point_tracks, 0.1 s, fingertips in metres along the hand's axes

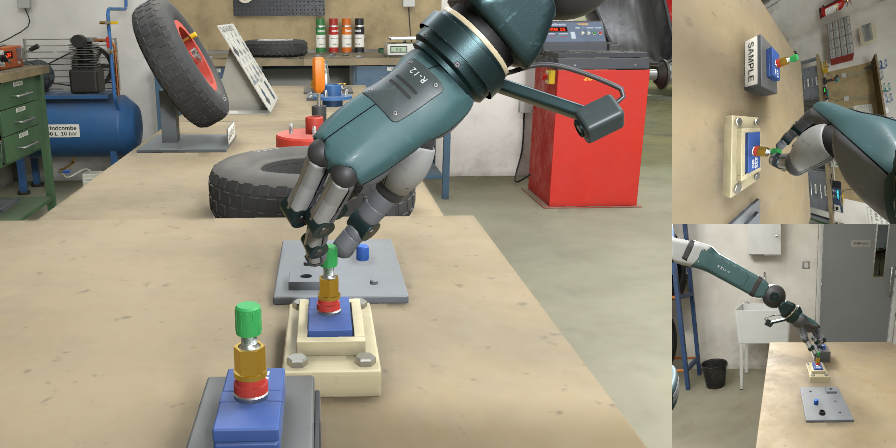R -3 14 528, -32 73 60, -76 17 -62, 2, tips 15 34 124, 16 58 126, 7 44 74. Camera 240, -1 -96 -26
0: (395.4, 98.4, 0.457)
1: (342.7, 240.8, 0.535)
2: (318.3, 246.8, 0.522)
3 thumb: (0.015, 0.034, 0.124)
4 index: (0.016, 0.058, 0.126)
5 middle: (0.007, 0.044, 0.074)

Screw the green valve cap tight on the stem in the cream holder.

0: (356.8, 82.8, 0.469)
1: (342.0, 245.0, 0.535)
2: (316.0, 248.7, 0.526)
3 thumb: (0.015, 0.037, 0.123)
4 index: (0.016, 0.055, 0.125)
5 middle: (0.007, 0.044, 0.073)
